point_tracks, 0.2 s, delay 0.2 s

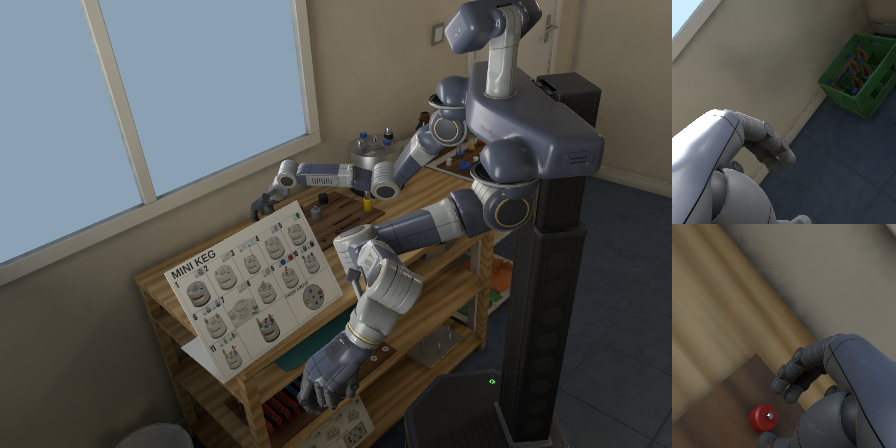R -234 8 1811, 9 85 52, -88 -18 44, 33, tips 16 22 124, 24 71 125, 7 71 126, -10 40 66, -21 39 59. L -5 292 908, 9 85 52, 93 -26 27, 45, tips 15 -17 124, 24 -76 126, 7 -77 125, -10 -40 66, -21 -40 60. Base. Camera 979, -8 -85 -52
0: (259.5, 194.0, 1.748)
1: (271.8, 226.8, 1.799)
2: (258.7, 223.8, 1.822)
3: (0.016, 0.022, 0.124)
4: (0.024, 0.071, 0.125)
5: (0.007, 0.071, 0.126)
6: (-0.010, 0.040, 0.066)
7: (-0.021, 0.039, 0.059)
10: (325.5, 344.4, 0.846)
11: (349.9, 389.9, 0.917)
12: (314.3, 403.2, 0.900)
13: (0.015, -0.017, 0.124)
14: (0.024, -0.076, 0.126)
15: (0.007, -0.077, 0.125)
16: (-0.010, -0.040, 0.066)
17: (-0.021, -0.040, 0.060)
base: (0.000, 0.000, 0.000)

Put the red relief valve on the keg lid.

0: (260.4, 199.7, 1.760)
1: (272.3, 232.3, 1.810)
2: (259.4, 229.3, 1.834)
3: (0.015, 0.022, 0.124)
4: (0.024, 0.070, 0.125)
10: (325.3, 344.4, 0.846)
11: (349.7, 389.9, 0.917)
12: (314.2, 403.2, 0.900)
16: (-0.010, -0.041, 0.065)
